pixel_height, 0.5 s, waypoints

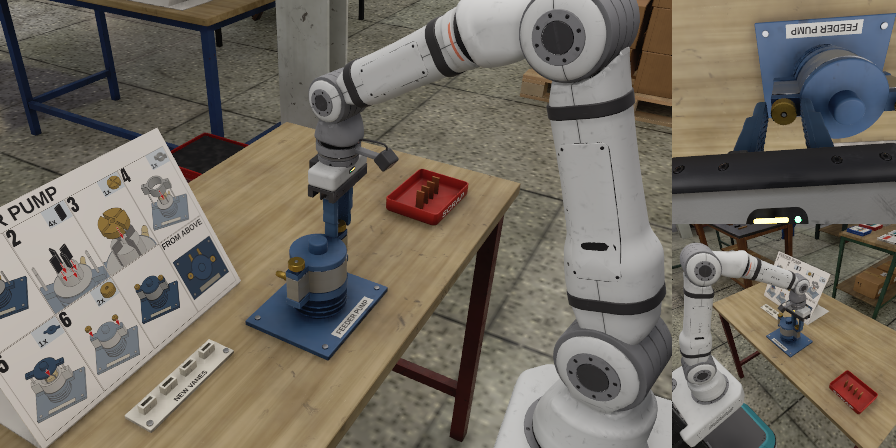R 6 589 907, 0 100 0, -49 0 -87, 33. Camera 725, 0 55 84, 100 0 0

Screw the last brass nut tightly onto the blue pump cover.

R337223134500407501500
